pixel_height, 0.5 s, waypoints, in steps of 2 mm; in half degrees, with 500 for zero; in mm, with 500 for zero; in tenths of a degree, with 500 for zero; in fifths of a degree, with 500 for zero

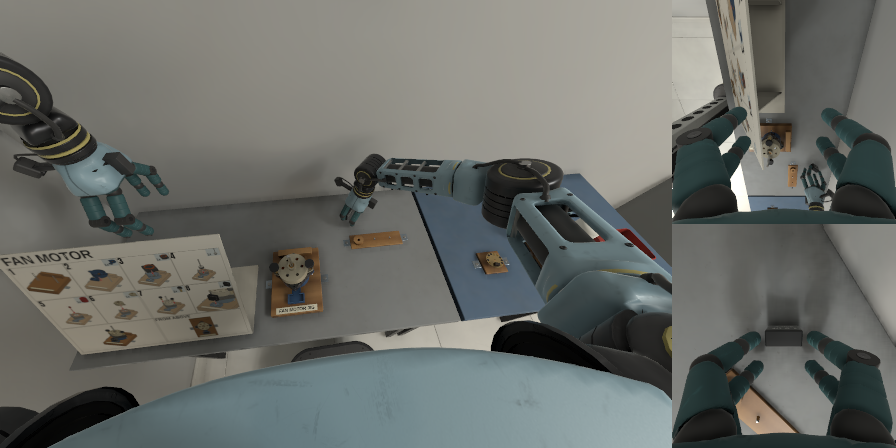R 58 626 443, -15 98 9, 53 0 85, 47, tips 19 -32 131, 19 32 131, -19 32 131, -19 -32 131. L -358 339 250, 0 100 0, -11 0 99, 77, tips 18 47 131, 19 -47 131, -19 -47 131, -19 46 131. Base. Head -8 57. Camera 1453, 0 84 54, 100 0 0

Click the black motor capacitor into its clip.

R352213413500500500475t500510499i500487498m500487498r500513498 L143208557500500500499t500500500i500500500m500500500r500500500 B500500500
